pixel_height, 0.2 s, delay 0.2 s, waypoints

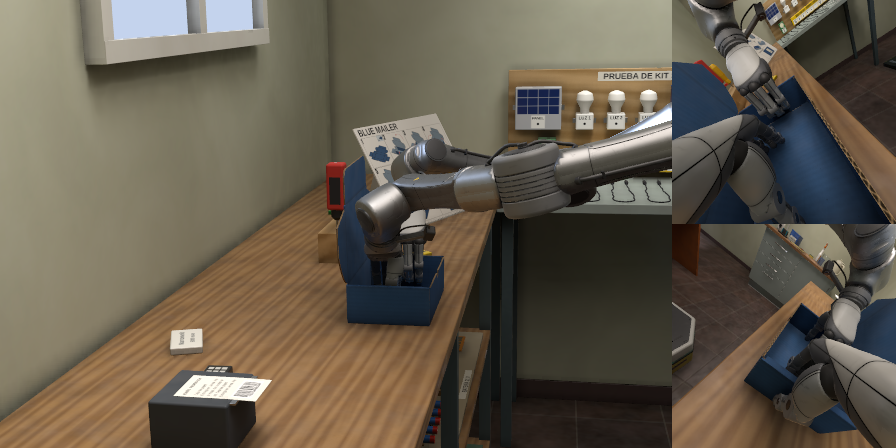R 149 535 1949, 1 100 5, -20 5 -98, 4, tips 18 43 132, 24 63 134, 7 63 133, -11 63 131. L 93 549 1812, 0 100 2, -5 2 -100, 104, tips 9 6 133, 25 -113 135, 6 -116 135, -11 -113 132. Base. Camera 566, -1 21 98, 100 3 0

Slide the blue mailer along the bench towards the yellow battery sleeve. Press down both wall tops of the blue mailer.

R409274027501500500496t501523490i498485493m499495498r500494498 L388303009497500500497t501498500i499501501m500506501r500500500 B500500500
